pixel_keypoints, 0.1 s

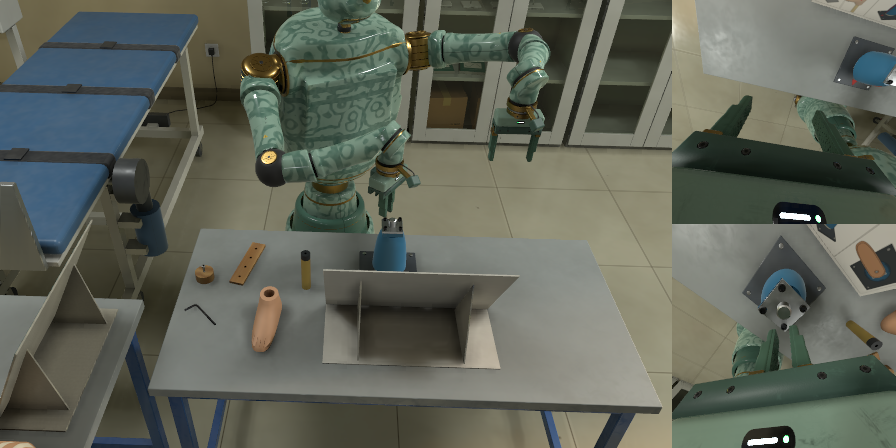R 129 -38 1559, -1 78 62, -60 49 -63, 17. L 439 -173 1513, -1 79 62, -100 -3 2, 85. Base. Camera 1868, 1 -78 -62

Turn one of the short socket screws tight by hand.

R550427507 L681333500 B500500500
